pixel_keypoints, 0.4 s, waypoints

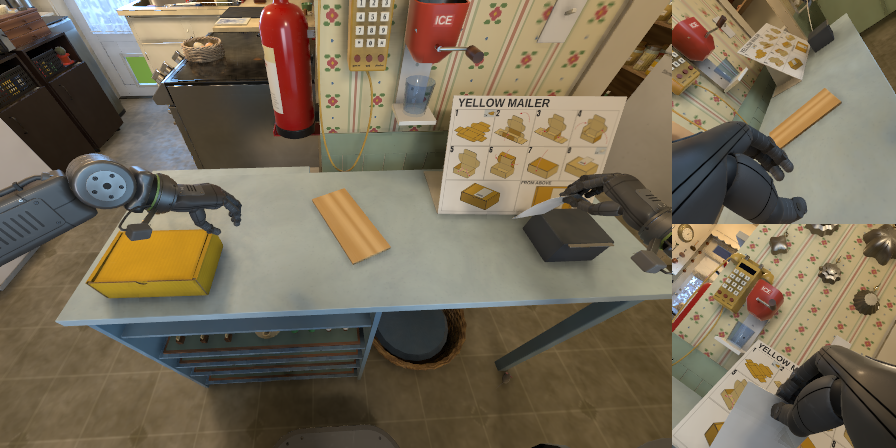R 422 -47 484, -27 -1 96, -8 -100 -4, 0, tips 12 38 103, 16 45 105, 4 46 105, -10 40 101, -23 41 91. L -219 3 530, 12 59 80, -82 51 -26, 26, tips 12 -20 105, 17 -59 106, 3 -58 105, -10 -59 102, -23 -61 92. Base. Head -3 48. Camera 1349, 0 -66 -75

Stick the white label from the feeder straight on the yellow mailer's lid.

R799453496708469496708453495t503520490i500482491m500490495r500499500l500500500 L357436499378510498401491501t500500501i500500500m500500500r500500500l500500500 B500500500
